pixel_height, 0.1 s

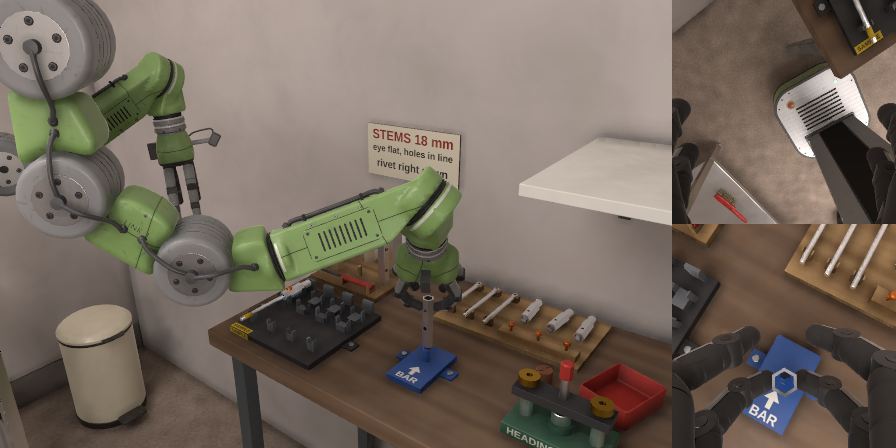R 135 473 851, 11 84 53, 98 0 -20, 31, tips 18 -24 147, 18 23 147, -18 14 145, -18 -14 145. L -313 388 1097, 9 99 -5, 23 -7 -97, 126, tips 18 74 147, 18 -74 147, -18 -74 147, -18 74 147. Base. Camera 603, -1 37 93, 100 4 0

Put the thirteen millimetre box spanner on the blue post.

R428298123500500500501t500500500i500500500m500487494r500513494 L187205215
